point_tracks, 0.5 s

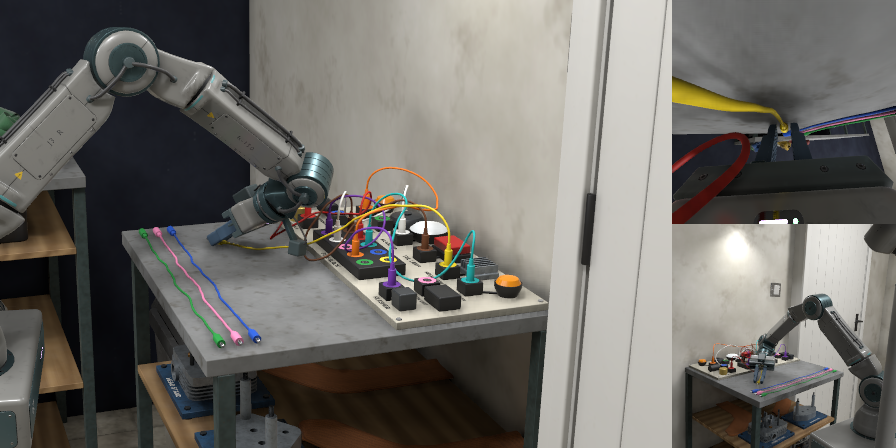R -199 21 1922, -70 41 59, -54 24 -81, 18. Base. Camera 606, 2 -96 -29
0: (265.5, 205.9, 1.852)
1: (226.1, 232.3, 1.938)
2: (212.1, 237.8, 1.907)
base: (0.000, 0.000, 0.000)

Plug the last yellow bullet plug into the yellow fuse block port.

0: (266.8, 192.8, 1.839)
1: (224.1, 221.8, 1.918)
2: (216.7, 224.6, 1.901)
